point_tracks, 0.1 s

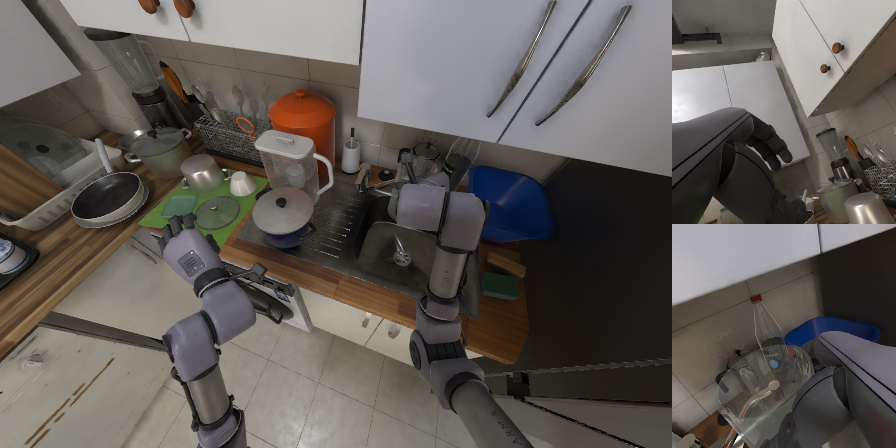R 201 -107 576, -20 -22 96, 97 -20 15, 82, tips 15 -2 125, 25 97 126, 5 94 126, -15 89 121, -37 89 109. L -310 13 509, -44 -34 83, 45 72 54, 41, tips 15 -19 124, 23 -75 125, 5 -75 125, -13 -76 122, -34 -75 110. Base. Head -5 54. Camera 1578, 0 -59 -81
0: (443.9, 183.8, 0.462)
1: (394.6, 184.8, 0.568)
2: (430.9, 177.9, 0.584)
3: (0.015, -0.002, 0.125)
4: (0.025, 0.097, 0.126)
5: (0.005, 0.094, 0.126)
6: (-0.015, 0.089, 0.121)
7: (-0.037, 0.089, 0.109)
10: (194.7, 252.4, 0.410)
11: (208.9, 237.7, 0.526)
12: (188.0, 218.8, 0.493)
13: (0.015, -0.019, 0.124)
14: (0.023, -0.075, 0.125)
15: (0.005, -0.075, 0.125)
16: (-0.013, -0.076, 0.122)
17: (-0.034, -0.075, 0.110)
base: (0.000, 0.000, 0.000)
head: (-0.086, 0.943)

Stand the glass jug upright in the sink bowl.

0: (447.5, 196.0, 0.476)
1: (402.7, 193.5, 0.586)
2: (433.5, 188.6, 0.597)
3: (0.019, 0.034, 0.125)
4: (0.024, 0.080, 0.128)
5: (0.005, 0.079, 0.124)
6: (-0.014, 0.086, 0.122)
14: (0.024, -0.075, 0.125)
16: (-0.014, -0.076, 0.122)
head: (-0.084, 0.943)
